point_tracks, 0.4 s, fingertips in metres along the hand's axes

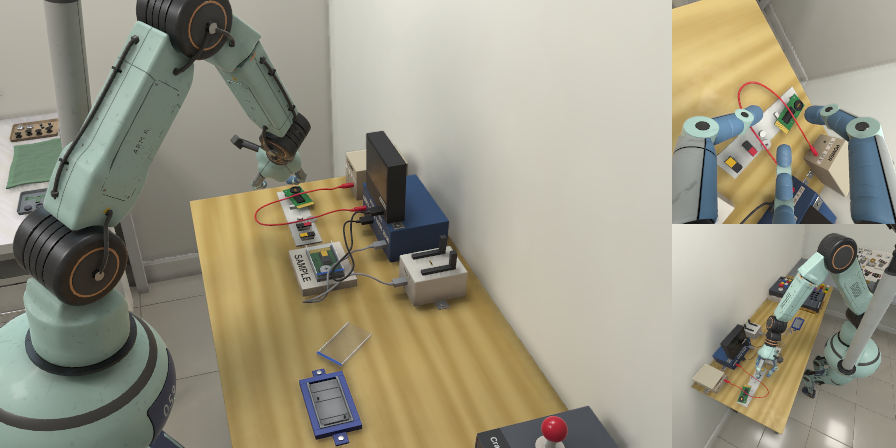R -133 -109 1507, -16 23 96, 74 -62 27, 50, tips 0 -33 147, 28 17 146, -29 17 147. Base. Camera 920, -3 -82 -58
0: (278.5, 155.3, 1.391)
1: (261.8, 182.8, 1.497)
2: (286.3, 163.6, 1.516)
3 thumb: (0.000, -0.033, 0.147)
4 index: (0.028, 0.017, 0.146)
5 middle: (-0.029, 0.017, 0.147)
base: (0.000, 0.000, 0.000)

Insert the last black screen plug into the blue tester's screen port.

done
